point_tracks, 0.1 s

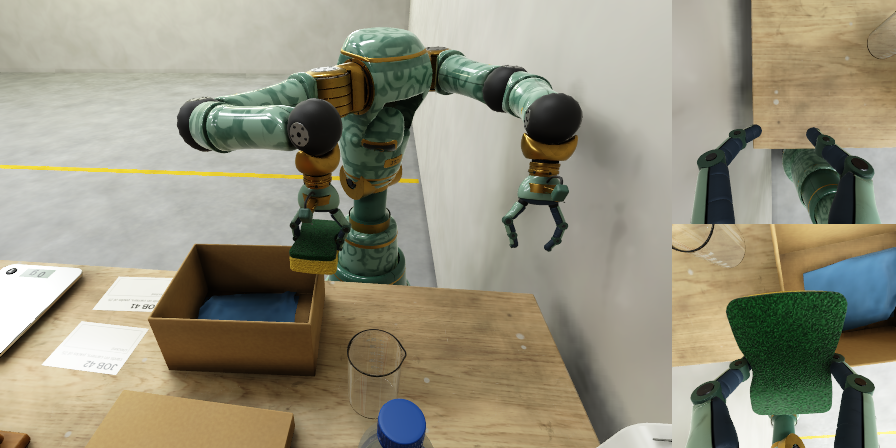R -22 28 556, 2 85 53, -99 -7 15, 43, tips 0 -27 96, 0 28 97. L 281 28 548, -5 97 22, -98 -8 16, 35, tips 0 23 96, 0 -23 96. Camera 490, -2 -83 -55
0: (316.0, 166.1, 0.492)
1: (341.1, 244.0, 0.551)
2: (298.8, 240.5, 0.561)
3: (0.000, -0.027, 0.096)
4: (0.000, 0.028, 0.097)
10: (544.6, 157.7, 0.521)
11: (510.4, 240.4, 0.552)
12: (551.1, 243.9, 0.544)
13: (0.000, 0.023, 0.096)
14: (0.000, -0.023, 0.096)

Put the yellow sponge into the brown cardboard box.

0: (275.7, 168.9, 0.490)
1: (300.8, 246.4, 0.550)
2: (267.0, 244.6, 0.555)
3: (0.000, -0.022, 0.095)
4: (0.000, 0.021, 0.096)
10: (544.9, 157.8, 0.521)
11: (510.7, 240.5, 0.552)
12: (551.2, 244.0, 0.544)
